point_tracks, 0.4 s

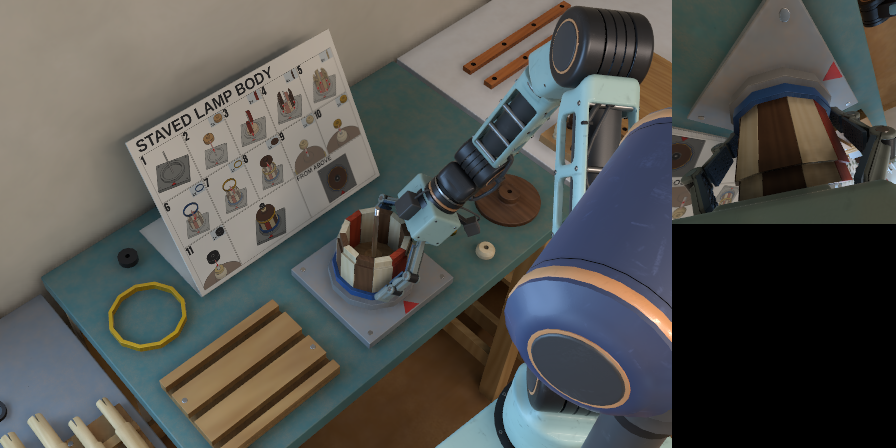R 59 67 1452, -59 59 55, 20 77 -60, 134. Base. Camera 2028, 1 -62 -78
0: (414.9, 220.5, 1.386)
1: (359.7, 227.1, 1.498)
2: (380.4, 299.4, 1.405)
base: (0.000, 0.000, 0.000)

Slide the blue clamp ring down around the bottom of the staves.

0: (414.7, 221.9, 1.387)
1: (359.4, 227.0, 1.501)
2: (380.6, 301.6, 1.407)
